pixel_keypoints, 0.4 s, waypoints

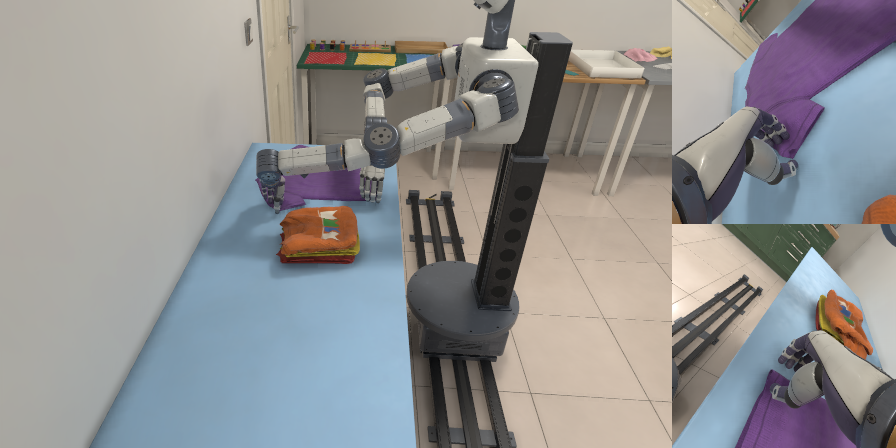R 134 -94 1592, -1 84 54, -8 54 -84, 34, tips 15 23 124, 21 71 125, 4 71 125, -13 71 122, -27 74 110. L -186 -59 1548, -6 83 55, 0 55 -84, 35, tips 15 -22 124, 21 -72 125, 4 -72 125, -12 -73 122, -28 -75 109. Base. Camera 816, 1 -84 -55

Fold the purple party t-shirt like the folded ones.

R541409505539451508539465503t500500500i500500500m500500500r500500500l500500500 L441422500441480497442463503t500500500i500498501m500500500r500500500l500500500
